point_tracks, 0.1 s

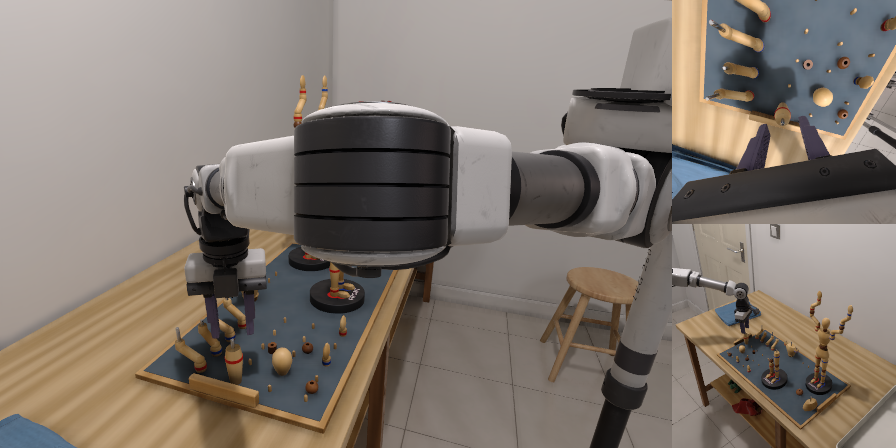R -161 160 640, -1 94 35, 98 -6 18, 41. Base. Camera 486, 1 -94 -34
0: (225.1, 255.7, 0.599)
1: (211.5, 327.9, 0.635)
2: (251.8, 323.8, 0.646)
base: (0.000, 0.000, 0.000)

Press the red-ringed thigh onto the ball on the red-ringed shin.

0: (225.6, 271.2, 0.605)
1: (212.2, 341.7, 0.641)
2: (252.0, 337.5, 0.652)
